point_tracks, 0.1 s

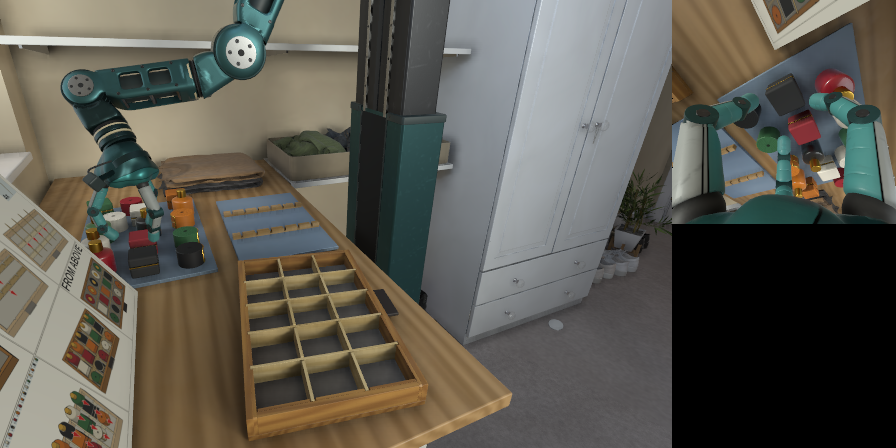R -367 8 719, -3 91 42, -84 -25 48, 68, tips 0 -42 153, 37 21 152, -37 21 153. Base. Camera 1179, 3 -91 -42
0: (125.2, 164.6, 0.669)
1: (152.3, 233.3, 0.698)
2: (124.3, 221.3, 0.741)
3: (0.000, -0.042, 0.153)
4: (0.037, 0.021, 0.152)
5: (-0.037, 0.021, 0.153)
base: (0.000, 0.000, 0.000)

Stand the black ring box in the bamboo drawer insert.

0: (125.9, 168.0, 0.672)
1: (152.7, 236.4, 0.700)
2: (125.2, 224.1, 0.743)
5: (-0.036, 0.021, 0.153)
